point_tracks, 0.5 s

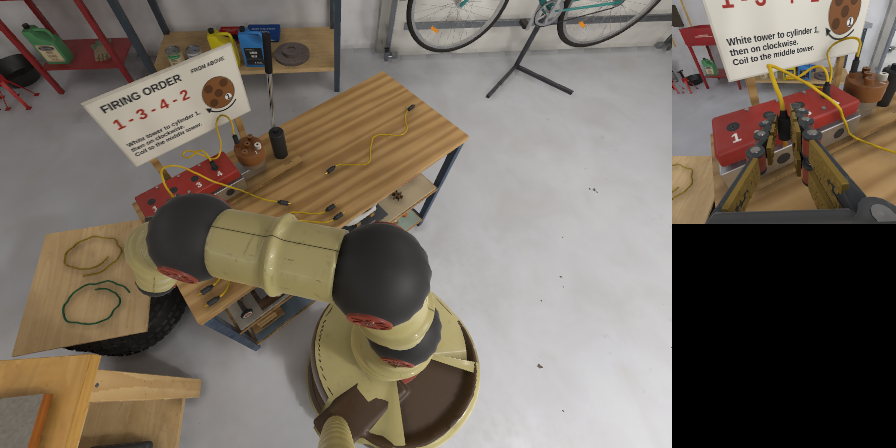R -473 -58 905, -23 -66 71, 97 -19 13, 15. Base. Camera 959, 1 -48 -88
0: (167.1, 231.1, 0.820)
1: (167.5, 204.2, 0.903)
2: (180.0, 202.0, 0.908)
base: (0.000, 0.000, 0.000)

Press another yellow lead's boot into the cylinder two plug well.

0: (180.6, 211.0, 0.890)
1: (163.2, 185.2, 0.937)
2: (169.7, 182.1, 0.943)
